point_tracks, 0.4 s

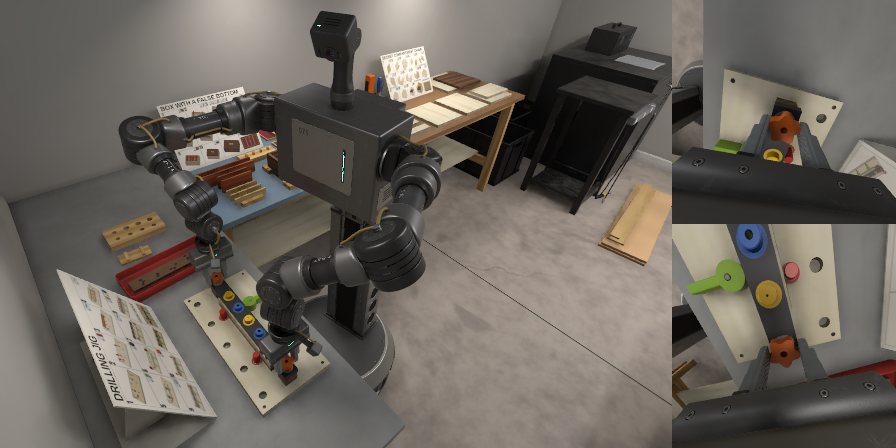R -357 158 1142, -4 77 63, -78 37 -50, 39. L -121 338 937, -5 77 63, -72 41 -55, 39. Base. Camera 948, 4 -77 -63
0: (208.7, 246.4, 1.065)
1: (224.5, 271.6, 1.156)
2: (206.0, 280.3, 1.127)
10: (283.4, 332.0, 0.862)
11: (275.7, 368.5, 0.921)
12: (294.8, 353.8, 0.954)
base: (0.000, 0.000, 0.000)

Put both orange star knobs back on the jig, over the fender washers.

0: (209.0, 246.5, 1.067)
1: (223.2, 277.6, 1.139)
2: (207.6, 274.8, 1.145)
10: (283.4, 332.7, 0.862)
11: (281.3, 361.7, 0.937)
12: (289.5, 361.7, 0.938)
